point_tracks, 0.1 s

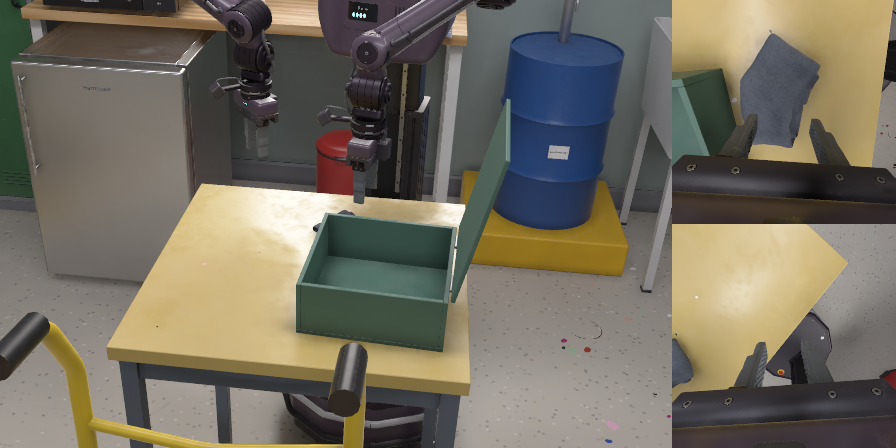R -172 -166 1786, -2 87 49, -56 -42 72, 39. L 57 -68 1638, -3 87 50, 35 -46 82, 60. Base. Camera 862, 3 -87 -50
0: (254.4, 94.1, 1.727)
1: (262.7, 151.4, 1.765)
2: (249.3, 141.7, 1.807)
10: (366.6, 133.2, 1.578)
11: (370.1, 180.3, 1.671)
12: (357.3, 197.5, 1.605)
base: (0.000, 0.000, 0.000)

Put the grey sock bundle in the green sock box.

0: (254.3, 94.2, 1.727)
1: (262.5, 151.4, 1.765)
2: (249.2, 141.7, 1.807)
10: (369.0, 133.5, 1.576)
11: (373.7, 180.9, 1.668)
12: (358.3, 197.6, 1.604)
